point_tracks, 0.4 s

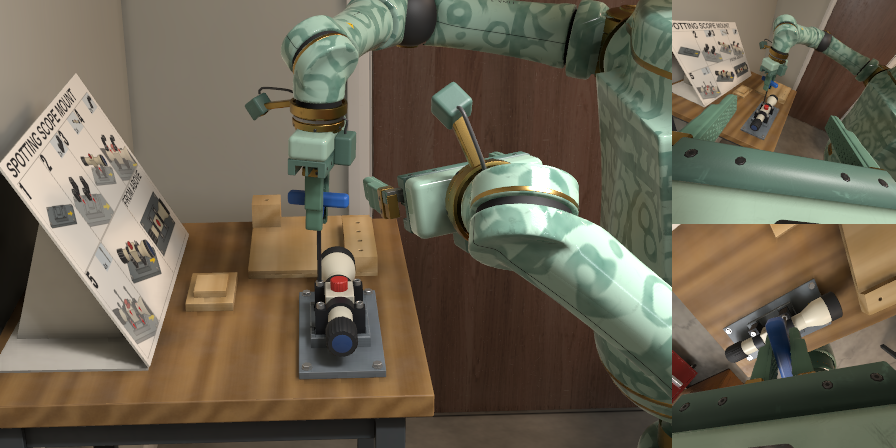R -24 -9 1410, -2 92 38, 23 -37 90, 15. L 91 -42 1015, -22 -19 96, 96 -20 18, 110. Base. Camera 666, -1 -93 -37
0: (317.3, 124.8, 1.364)
1: (312.2, 221.0, 1.394)
2: (319.1, 211.0, 1.426)
10: (481.2, 198.0, 0.900)
11: (502.8, 162.7, 1.027)
12: (367.0, 190.0, 1.003)
base: (0.000, 0.000, 0.000)

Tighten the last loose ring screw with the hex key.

0: (316.3, 125.3, 1.363)
1: (309.2, 216.9, 1.408)
2: (324.1, 214.6, 1.415)
10: (481.1, 198.1, 0.900)
11: (502.7, 162.8, 1.027)
12: (366.9, 190.0, 1.004)
